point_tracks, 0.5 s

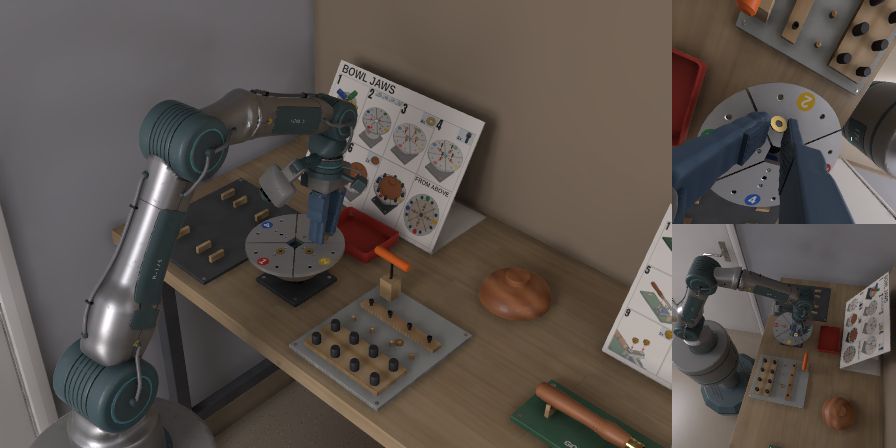R -35 23 1806, -10 89 44, -57 31 -76, 16. Base. Camera 1202, -1 -81 -59
0: (323.2, 179.1, 1.753)
1: (322.7, 231.9, 1.820)
2: (311.8, 237.7, 1.792)
base: (0.000, 0.000, 0.000)

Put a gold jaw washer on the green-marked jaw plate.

0: (309.7, 170.7, 1.793)
1: (308.8, 222.8, 1.858)
2: (299.1, 227.8, 1.834)
